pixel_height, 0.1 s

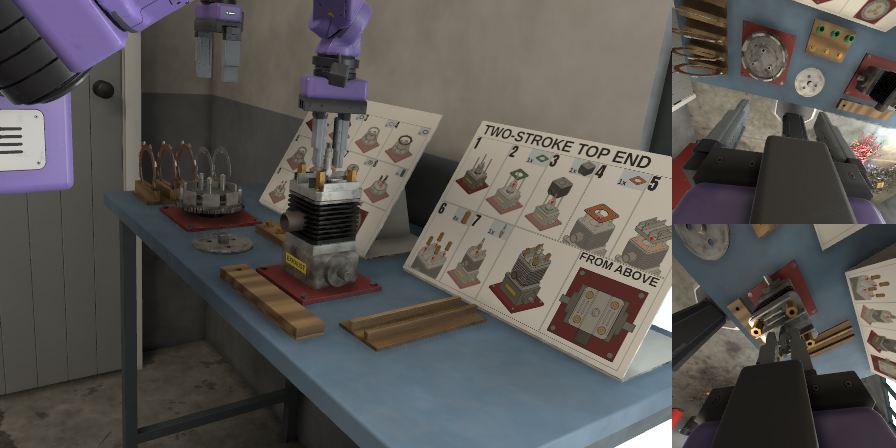R 1 167 941, 0 100 1, 97 0 24, 21. L -219 67 1183, 0 100 0, 61 0 -79, 94. Base. Camera 371, 2 28 96, 100 -8 0

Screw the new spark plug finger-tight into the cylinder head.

R327158203500421499500 L215072304 B500500500
